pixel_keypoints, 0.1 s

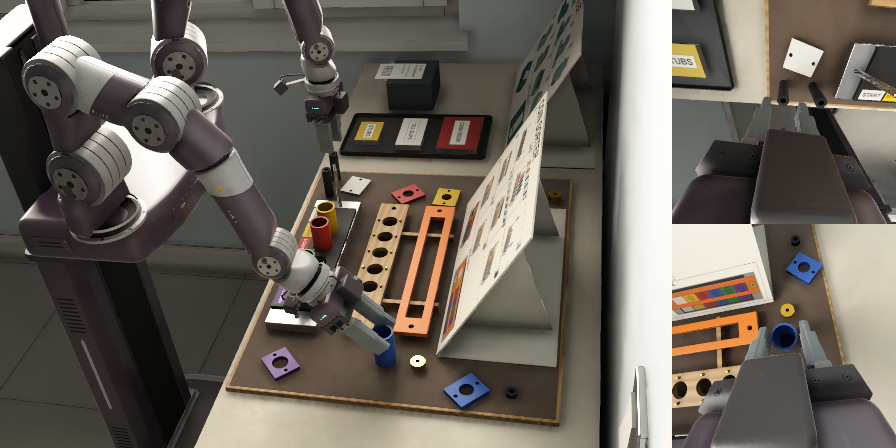R 75 178 1409, 77 59 24, -24 62 -75, 43. L -11 -174 1828, 12 79 60, -35 60 -72, 36. Base. Camera 1071, -12 -79 -60

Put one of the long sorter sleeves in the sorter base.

R490583492550627495541673487 L487300500 B500500500
